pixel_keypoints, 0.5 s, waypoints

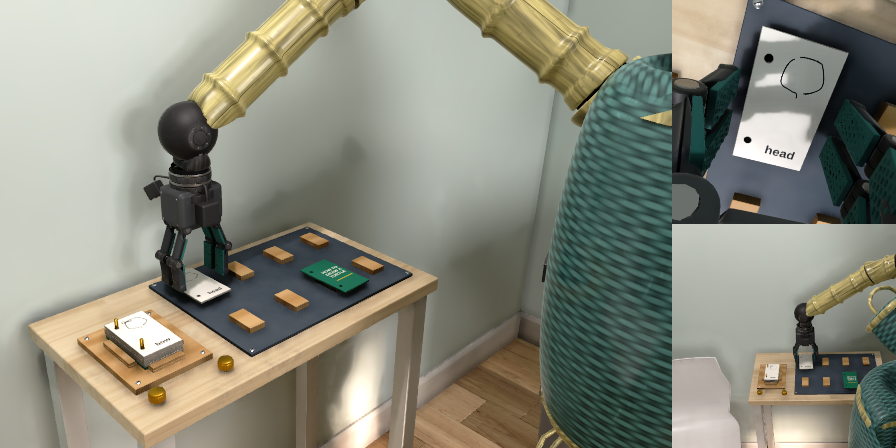R -226 74 1088, -4 91 40, 67 -27 69, 70. Camera 551, 3 -92 -40

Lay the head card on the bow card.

R357477505337593505382566505
